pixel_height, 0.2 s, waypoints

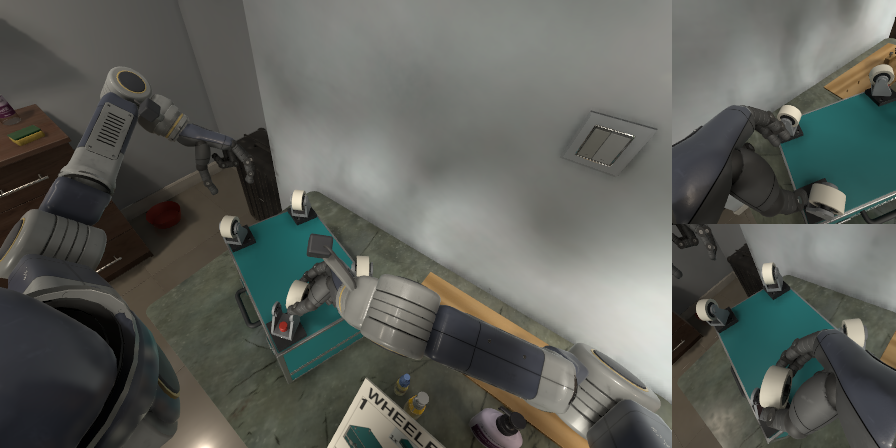R -58 453 251, -71 71 2, 28 26 92, 43, tips 15 16 124, 23 75 125, 6 73 125, -10 42 56, -22 42 51. L -228 415 504, 22 90 -37, -86 0 -51, 62, tips 15 -8 124, 24 -85 125, 7 -85 126, -10 -40 66, -21 -39 60. Base. Camera 746, 0 74 68, 100 0 0

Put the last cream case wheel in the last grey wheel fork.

R289297291504500510486t503532492i498484497m500484495r500500500l501499501 L231182331500500500501t500501500i500500500m500500500r500500500l500500500 B500500500
